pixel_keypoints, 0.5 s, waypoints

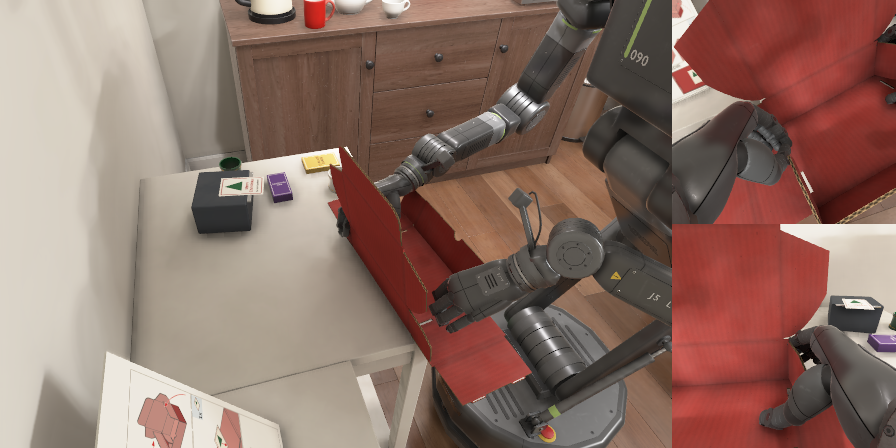R 64 23 904, -23 97 -4, -94 -23 -24, 83, tips 15 -3 124, 21 95 125, 4 95 125, -13 95 122, -28 96 106. L 196 132 772, -14 49 86, 95 -18 25, 0, tips 17 -50 115, 20 -60 122, 4 -65 123, -12 -70 121, -28 -72 109. Base. Camera 1444, 0 -73 -68

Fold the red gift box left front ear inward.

R545434507551528508510513510t483503498i500500500m500500500l500500500 L636547548627576551601593543t497532510i501493503m500497502r500502500l500502500 B500501500
